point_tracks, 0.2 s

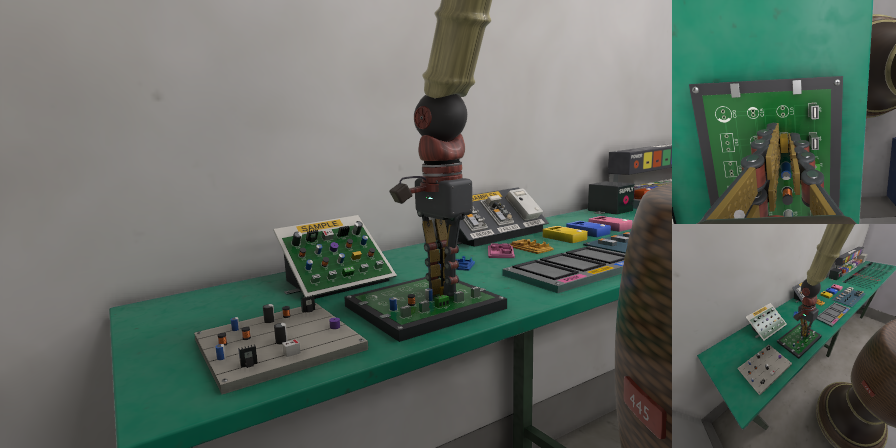R 185 101 796, 7 98 20, 44 15 -89, 10. Base. Camera 1111, -7 -98 -20
0: (442.2, 213.1, 0.772)
1: (438.6, 280.2, 0.809)
2: (450.2, 284.8, 0.782)
base: (0.000, 0.000, 0.000)

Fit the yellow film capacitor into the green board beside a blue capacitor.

0: (442.6, 213.3, 0.772)
1: (436.7, 279.5, 0.814)
2: (452.7, 286.0, 0.777)
